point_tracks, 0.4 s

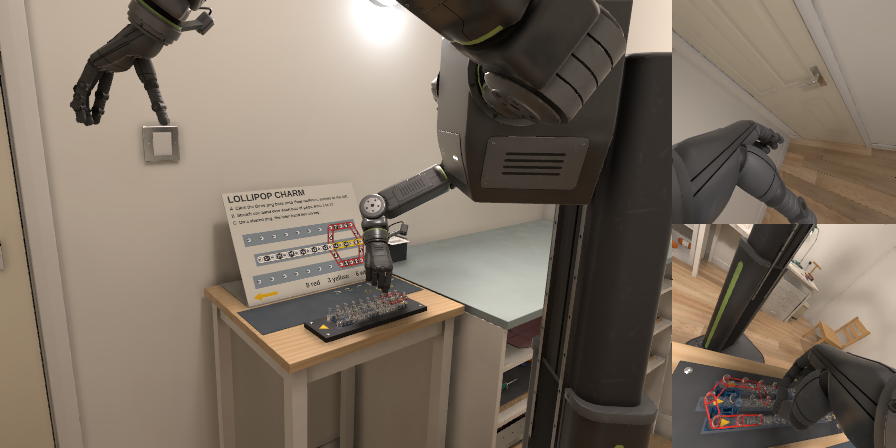R 112 161 1088, -1 97 23, 7 23 -97, 0, tips 14 35 91, 16 44 93, 6 38 53, -8 36 47, -18 35 43. L -281 -144 620, -1 97 23, 100 3 -7, 81, tips 13 10 103, 18 -89 104, 3 -89 105, -11 -90 102, -24 -88 86. Base. Camera 466, 1 -97 -23
0: (383.9, 242.3, 1.061)
1: (381.5, 289.5, 1.098)
2: (383.0, 292.6, 1.079)
3: (0.014, 0.035, 0.091)
4: (0.016, 0.044, 0.093)
5: (0.006, 0.038, 0.053)
6: (-0.008, 0.036, 0.047)
7: (-0.018, 0.035, 0.043)
10: (118.0, 21.0, 0.592)
11: (162.8, 116.8, 0.616)
12: (91.1, 116.1, 0.623)
13: (0.013, 0.010, 0.103)
14: (0.018, -0.089, 0.104)
15: (0.003, -0.089, 0.105)
16: (-0.011, -0.090, 0.102)
17: (-0.024, -0.088, 0.086)
base: (0.000, 0.000, 0.000)

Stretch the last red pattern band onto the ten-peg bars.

0: (382.8, 247.3, 1.065)
1: (380.5, 294.1, 1.103)
2: (382.0, 297.4, 1.083)
3: (0.015, 0.043, 0.087)
4: (0.017, 0.036, 0.088)
5: (0.006, 0.037, 0.054)
7: (-0.018, 0.036, 0.043)
10: (118.2, 21.0, 0.592)
11: (162.9, 116.8, 0.616)
12: (91.2, 116.0, 0.623)
